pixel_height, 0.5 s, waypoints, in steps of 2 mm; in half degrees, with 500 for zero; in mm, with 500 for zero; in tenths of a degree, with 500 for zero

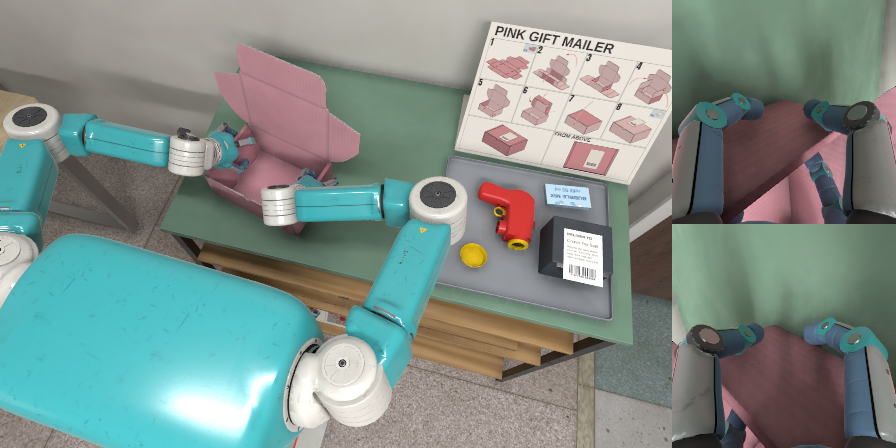R -53 863 514, 32 74 59, -84 51 -19, 46, tips 0 -30 123, 29 0 123, 0 29 123, -30 0 123. L -254 846 628, 25 73 64, -31 -56 77, 53, tips 0 30 123, 30 0 123, 0 -37 124, -30 0 123. Base. Camera 1723, -2 90 44, 100 2 0

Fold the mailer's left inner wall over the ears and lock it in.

R322192423504500496500t500500500i500500500m500500500r500500500 L236142440504500506483t500501500i500500500m500527492r500500500 B500500500
